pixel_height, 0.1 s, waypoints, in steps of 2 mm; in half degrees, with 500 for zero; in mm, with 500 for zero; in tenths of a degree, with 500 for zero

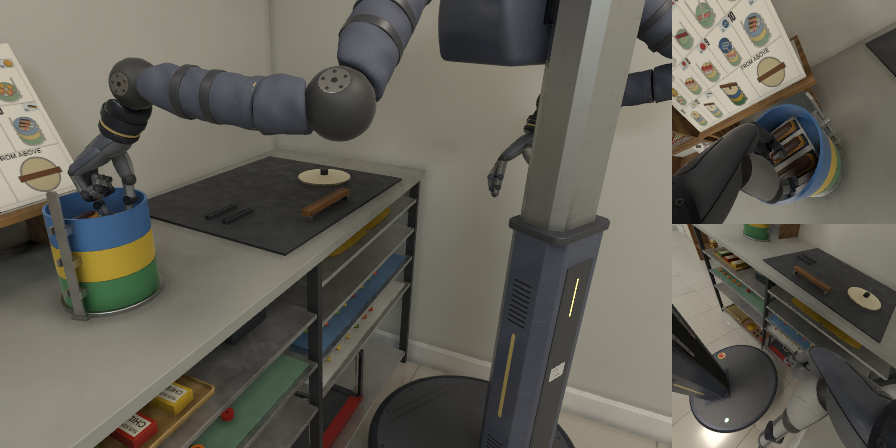R 457 373 1129, 15 92 -36, -97 21 12, 96, tips 15 -12 123, 21 106 124, 4 106 125, -13 107 122, -28 104 102. L -367 288 753, 12 99 -2, 98 -12 -17, 16, tips 15 -26 125, 14 -71 125, 7 -43 67, -10 -41 59, -21 -40 54. Base. Camera 1253, 0 39 92, 100 0 0

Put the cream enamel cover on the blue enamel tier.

R519187439499500500500t500500500i500500500m500500500r500500500l500500500 L114195493499499500498t500500500i500504500m500500504r500500502l500500501 B500500500
